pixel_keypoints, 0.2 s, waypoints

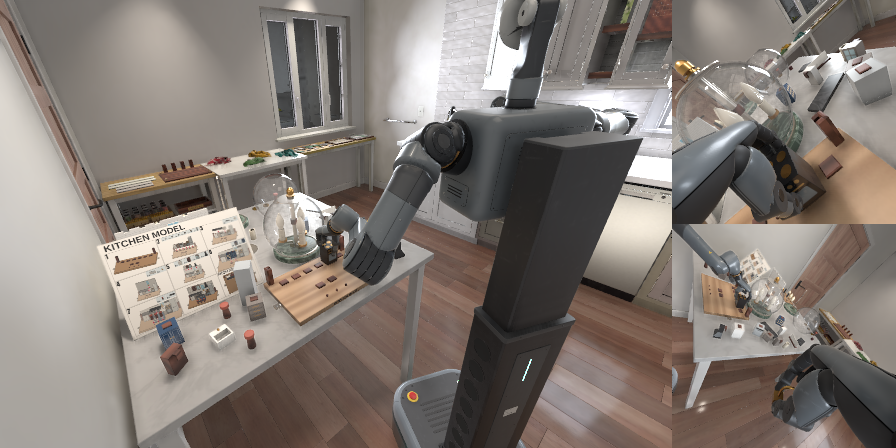R 564 -289 1216, 5 89 46, -98 -4 18, 1, tips 17 35 123, 25 60 124, 6 45 64, -14 43 56. L -31 97 1111, -5 87 50, 61 42 -67, 48, tips 16 -13 123, 26 -78 124, 6 -76 126, -14 -43 57. Base. Camera 1524, -5 -89 -45

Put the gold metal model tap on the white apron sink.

R632356501629399502626399500t502507498i499493498m500500500r500500500 L491497503497543498485529505t500502500i500498500m500497500r500500500 B500500500
